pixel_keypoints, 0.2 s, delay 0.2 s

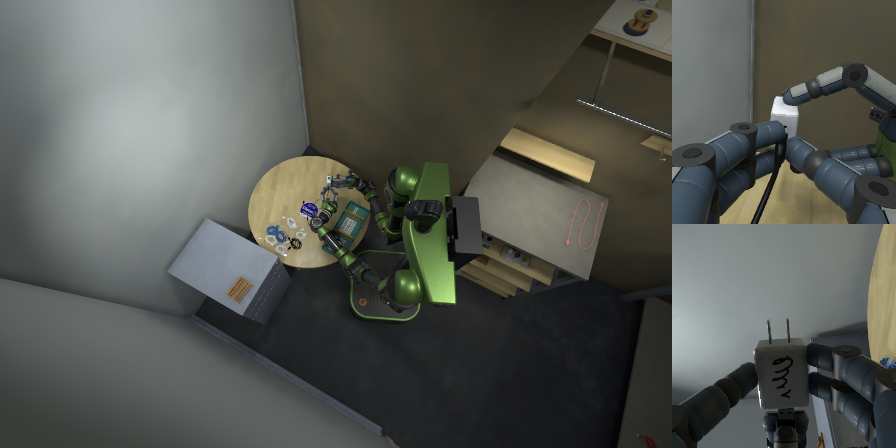R -30 -252 1905, -100 -6 1, -1 36 93, 29, tips 0 -25 145, 12 22 146, -12 21 146. L -40 -200 1880, -3 -91 42, 100 -2 2, 0, tips 0 8 145, 12 -8 146, -12 -8 147. Base. Camera 1984, 1 -36 -93

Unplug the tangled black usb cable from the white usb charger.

R514435497494431502494435493t500524491i500479492m500478491 L493474497t500485492i500512494m500515493 B500500500
